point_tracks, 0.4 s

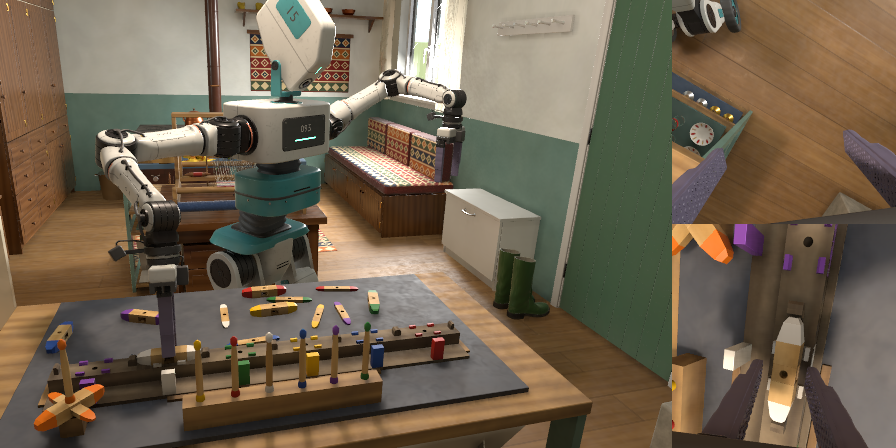R -330 243 1007, 5 100 5, -25 -4 97, 46. L 383 -168 1760, -3 95 31, 58 -23 78, 128. Base. Camera 630, 3 -95 -31
0: (164.3, 285.7, 1.001)
1: (167.3, 350.4, 0.975)
2: (169.4, 341.3, 1.039)
10: (449.2, 139.8, 1.723)
11: (454.2, 171.2, 1.817)
12: (436.6, 178.0, 1.702)
base: (0.000, 0.000, 0.000)

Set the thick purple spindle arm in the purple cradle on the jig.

0: (162.3, 266.2, 1.006)
1: (162.7, 330.2, 0.982)
2: (166.1, 321.6, 1.047)
10: (449.2, 139.8, 1.723)
11: (454.2, 171.2, 1.818)
12: (436.6, 178.0, 1.702)
